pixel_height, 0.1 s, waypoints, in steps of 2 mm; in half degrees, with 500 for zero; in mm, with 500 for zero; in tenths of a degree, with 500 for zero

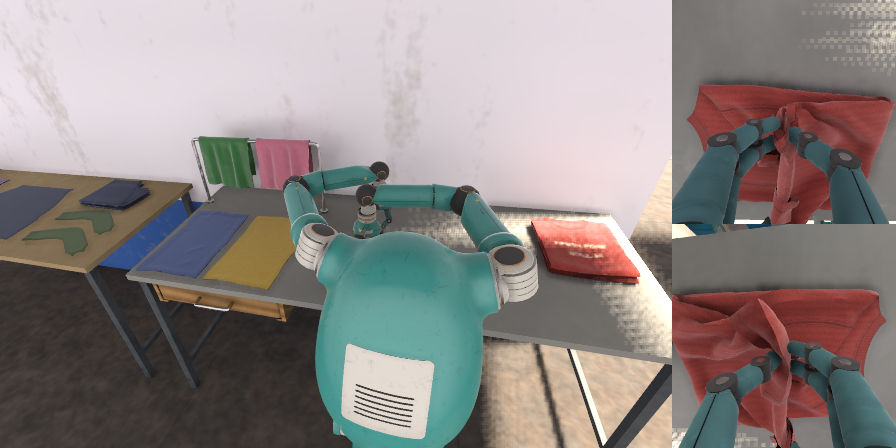R 65 776 969, 0 100 0, -96 0 29, 6, tips 0 -11 145, 12 12 147, -12 12 147. L 120 776 1134, 0 100 -1, 96 0 -29, 7, tips 0 12 146, 12 -12 147, -12 -12 147. Base. Camera 1683, -3 55 83, 100 6 0

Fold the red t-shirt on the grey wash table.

R362257444500499500498t500501500i500499499m500498499 L373229443500499500493t500496499i500503498m500505498 B500500500
